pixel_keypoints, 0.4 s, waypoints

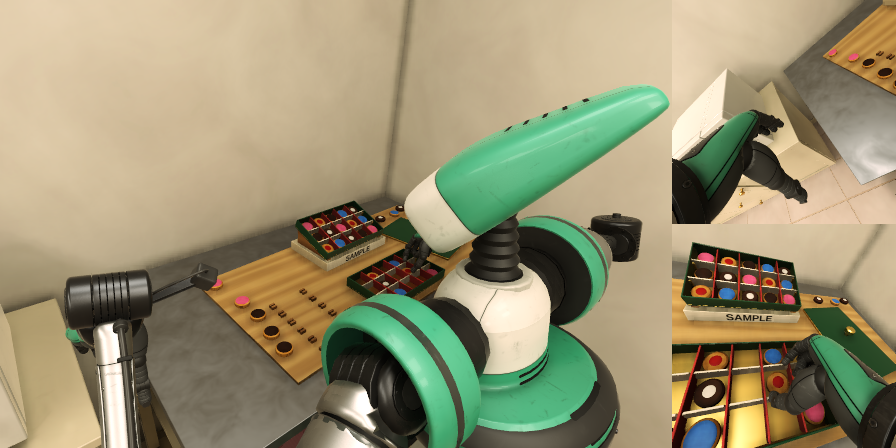R 227 120 1197, -42 85 33, -24 -46 86, 29, tips 15 16 124, 15 77 125, 7 43 74, -10 41 65, -22 40 58. L -286 202 544, -6 89 45, 65 38 -66, 96, tips 15 12 123, 21 -106 124, 4 -106 125, -13 -107 122, -28 -104 102. Base. Camera 689, 6 -89 -45

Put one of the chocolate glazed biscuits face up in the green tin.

R549511415543575413529560417t500499500i500502500m500500500r500499500l500499501 L279611500 B500500500
